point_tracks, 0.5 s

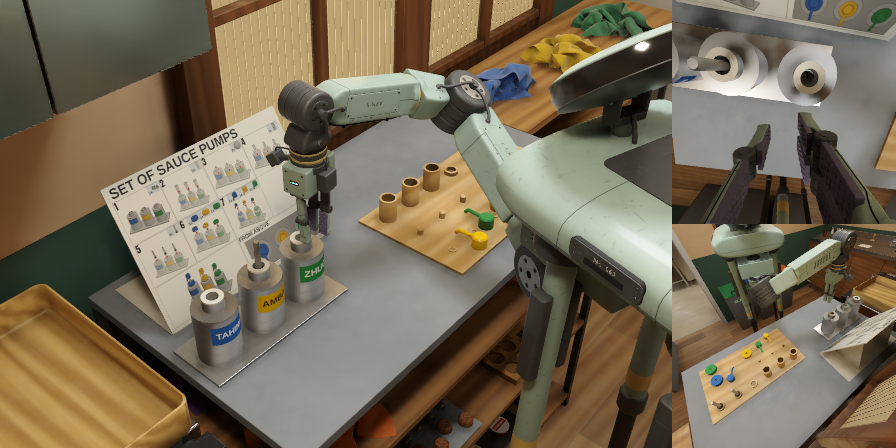R -43 8 1395, 2 80 60, 57 -50 65, 28. Base. Camera 1042, -3 -80 -60
0: (308.2, 170.9, 1.324)
1: (303.1, 234.2, 1.380)
2: (318.8, 220.7, 1.411)
base: (0.000, 0.000, 0.000)

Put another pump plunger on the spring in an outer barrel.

0: (369.1, 142.1, 1.412)
1: (361.7, 202.4, 1.469)
2: (376.4, 190.7, 1.498)
